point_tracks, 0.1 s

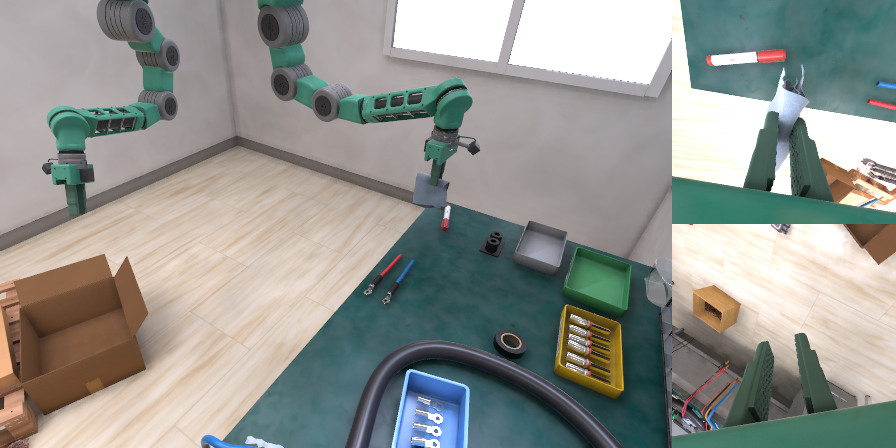R -711 -24 1060, -1 98 17, -6 -17 98, 24. L 281 -112 1090, -3 82 57, -61 44 -66, 13. Base. Camera 1439, 3 -82 -57
0: (72.7, 170.3, 1.039)
1: (72.6, 215.4, 1.038)
2: (82.3, 212.9, 1.082)
10: (441.8, 144.1, 1.022)
11: (431.3, 185.9, 1.079)
12: (436.4, 181.6, 1.102)
base: (0.000, 0.000, 0.000)

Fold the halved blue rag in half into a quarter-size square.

0: (72.3, 170.3, 1.038)
1: (72.2, 215.4, 1.037)
2: (81.9, 213.0, 1.081)
10: (435.4, 149.0, 0.999)
11: (425.6, 191.2, 1.058)
12: (429.9, 187.6, 1.076)
